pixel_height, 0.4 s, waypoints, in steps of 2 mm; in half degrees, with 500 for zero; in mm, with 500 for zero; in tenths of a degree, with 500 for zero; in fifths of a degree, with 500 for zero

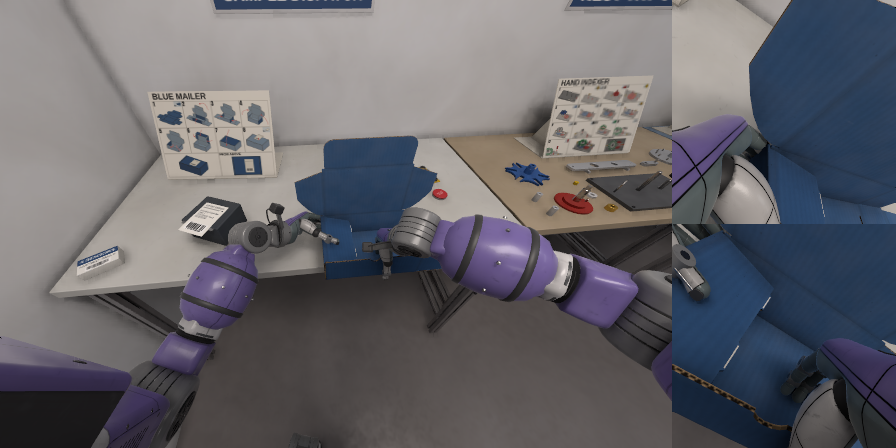R 123 499 328, 0 99 -13, -1 13 99, 70, tips 15 5 124, 21 90 125, 4 90 125, -12 90 121. L -10 460 405, 92 38 0, 13 -31 -94, 96, tips 15 9 123, 21 -97 126, 4 -107 125, -13 -106 122. Base. Head 12 47. Camera 1382, 0 73 68, 100 0 0

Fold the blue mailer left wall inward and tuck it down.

R381259449494499501498t500501500i500500500m501498502r500501500 L331230459499500501498t497499500i500501500m500500500r500500500 B500500500 E498499
